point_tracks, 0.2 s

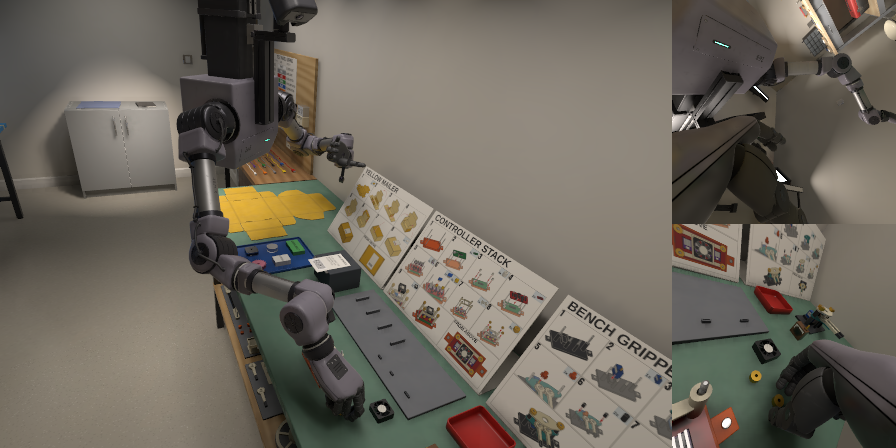R 13 382 824, -7 89 44, 81 31 -49, 24, tips 15 28 125, 22 66 125, 5 66 125, -11 40 66, -27 38 59. L 42 -213 1296, 51 24 -82, 80 22 56, 96, tips 15 12 123, 26 -105 124, 5 -106 125, -16 -106 122, -40 -102 103. Base. Camera 727, 7 -89 -44
0: (346.1, 362.7, 0.771)
1: (332.7, 399.2, 0.835)
2: (349.7, 410.4, 0.813)
3: (0.015, 0.028, 0.125)
4: (0.022, 0.066, 0.125)
5: (0.005, 0.066, 0.125)
6: (-0.011, 0.040, 0.066)
7: (-0.027, 0.038, 0.059)
10: (329.7, 155.0, 1.395)
11: (361.1, 164.1, 1.329)
12: (333.8, 153.0, 1.264)
13: (0.015, 0.012, 0.123)
14: (0.026, -0.105, 0.124)
15: (0.005, -0.106, 0.125)
16: (-0.016, -0.106, 0.122)
17: (-0.040, -0.102, 0.103)
base: (0.000, 0.000, 0.000)

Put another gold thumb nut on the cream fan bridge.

0: (345.9, 364.5, 0.775)
1: (334.1, 401.7, 0.836)
2: (347.9, 410.9, 0.819)
3: (0.015, 0.034, 0.125)
4: (0.022, 0.062, 0.125)
5: (0.005, 0.061, 0.125)
10: (329.6, 155.1, 1.395)
11: (361.1, 164.1, 1.329)
12: (333.8, 153.0, 1.264)
